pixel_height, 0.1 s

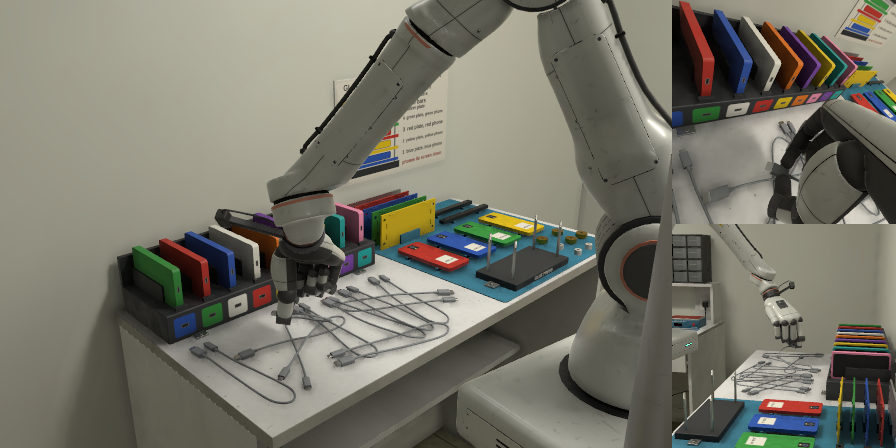R -91 515 969, -15 99 -1, 14 3 99, 1, tips 24 50 154, 26 82 157, 9 63 89, -14 61 79, -31 59 72. Base. Camera 572, -1 34 94, 100 2 0

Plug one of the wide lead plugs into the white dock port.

R283317052500517500499t501508497i501492496m500500500r500500500l501500500 B500500500
